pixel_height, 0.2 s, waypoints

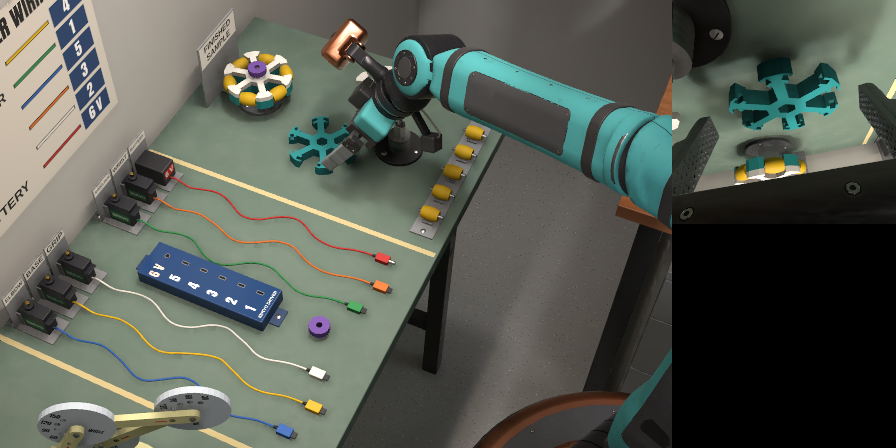R -4 1114 1063, -50 83 23, -44 -2 -90, 110. Camera 1164, -2 78 62, 100 2 0

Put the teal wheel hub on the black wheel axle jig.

R342135046501501499500
